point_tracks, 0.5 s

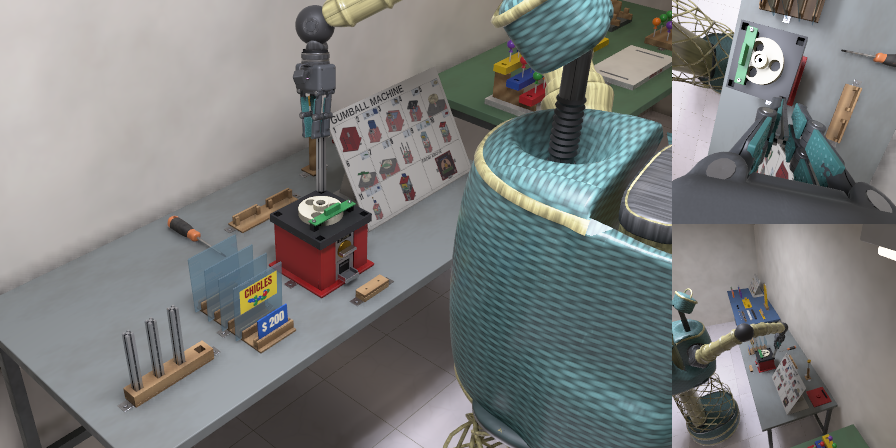R -45 -216 1961, 1 96 27, -71 -19 68, 15. Base. Camera 1191, 0 -83 -55
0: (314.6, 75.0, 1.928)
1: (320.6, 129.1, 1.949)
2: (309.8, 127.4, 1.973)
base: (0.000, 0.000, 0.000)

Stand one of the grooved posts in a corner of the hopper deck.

0: (313.8, 84.3, 1.875)
1: (317.8, 136.4, 1.928)
2: (311.6, 133.8, 1.941)
